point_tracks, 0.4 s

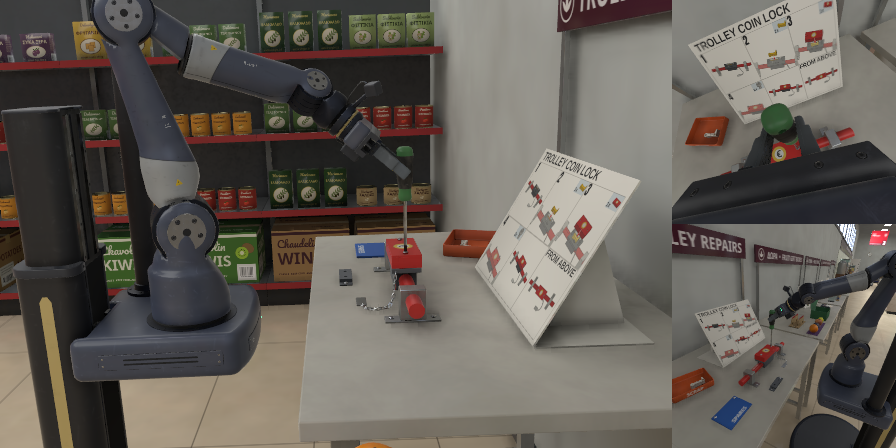R 124 -101 1163, 77 63 8, -10 24 -97, 33. Base. Camera 432, -4 -97 -23
0: (351.9, 127.3, 1.153)
1: (401.5, 166.4, 1.189)
2: (401.7, 171.0, 1.138)
base: (0.000, 0.000, 0.000)

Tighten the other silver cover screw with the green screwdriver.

0: (355.2, 128.3, 1.179)
1: (403.3, 170.3, 1.174)
2: (400.2, 172.2, 1.155)
